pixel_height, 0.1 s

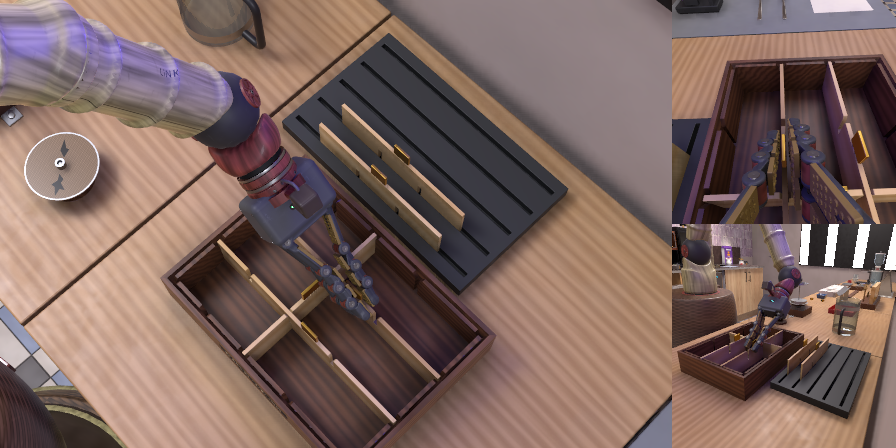R -5 1079 350, 52 65 -55, -73 0 -69, 9. Base. Camera 1148, -3 92 38, 100 3 0

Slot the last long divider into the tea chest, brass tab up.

R358296069500500500510 B500500500
